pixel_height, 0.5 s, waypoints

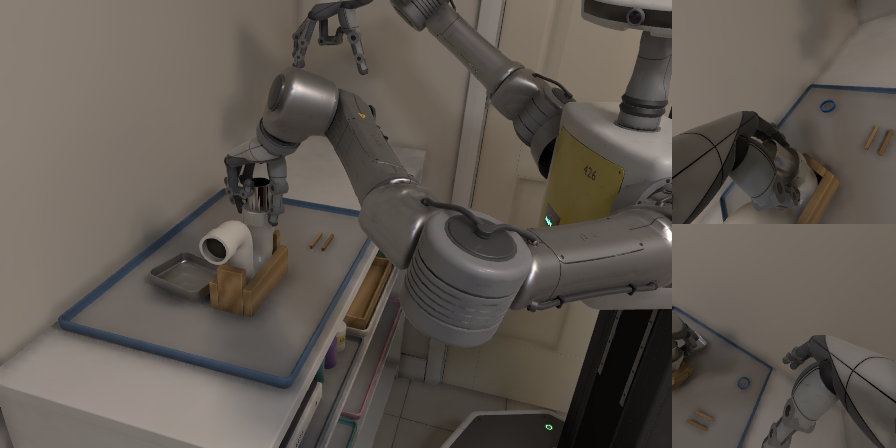R -3 206 1027, 0 100 0, -93 0 36, 104, tips 9 -10 133, 26 112 135, 7 113 135, -11 43 72. L -109 400 813, 0 100 0, 74 0 -67, 54, tips 13 -16 134, 26 -86 135, 6 -86 135, -11 -43 72. Camera 539, 2 46 89, 100 -4 0

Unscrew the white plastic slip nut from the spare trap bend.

R329064333500500500500t500500500i500500500r500500500 L259208140500500500481t502469493i499515498m499515496r500500496
